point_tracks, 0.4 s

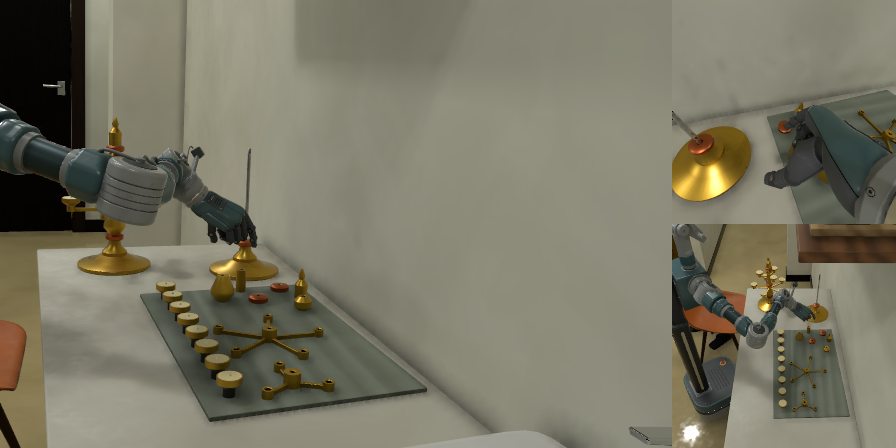R -228 36 1602, 6 75 66, 97 11 -21, 53, tips 15 0 125, 15 93 126, 7 44 74, -10 40 66, -22 40 59. Base. Camera 495, 7 -98 -20
0: (223.9, 197.6, 1.523)
1: (217.3, 237.3, 1.610)
2: (248.2, 241.0, 1.595)
3: (0.015, 0.000, 0.125)
4: (0.015, 0.093, 0.126)
5: (0.007, 0.044, 0.074)
6: (-0.010, 0.040, 0.066)
7: (-0.022, 0.040, 0.059)
base: (0.000, 0.000, 0.000)

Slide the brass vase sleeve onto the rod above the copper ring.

0: (211.5, 215.0, 1.441)
1: (207.1, 255.7, 1.530)
2: (238.7, 260.4, 1.510)
7: (-0.021, 0.039, 0.060)
